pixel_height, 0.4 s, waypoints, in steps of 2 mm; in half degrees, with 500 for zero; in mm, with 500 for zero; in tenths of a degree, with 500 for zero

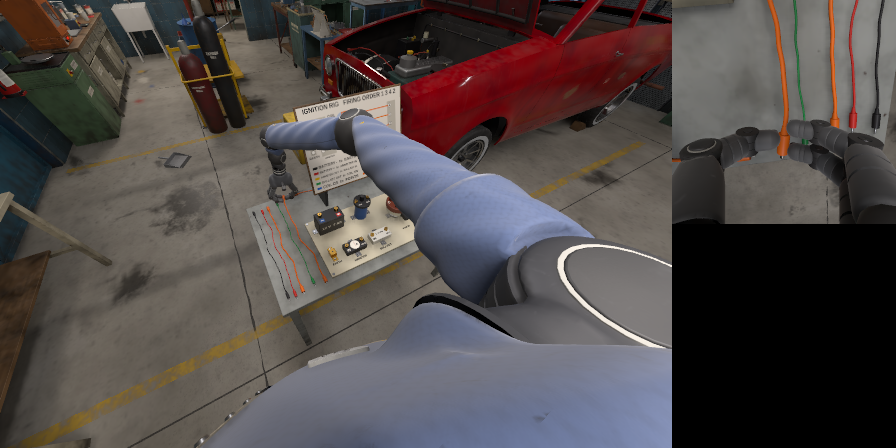R -272 849 819, -7 100 -2, -95 -7 -29, 7, tips 0 -16 159, 15 12 160, -15 15 160. Base. Camera 1724, 0 79 61, 100 0 0

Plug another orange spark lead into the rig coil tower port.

R277194469492553504493t500503498i500497499m500498499 B500500500
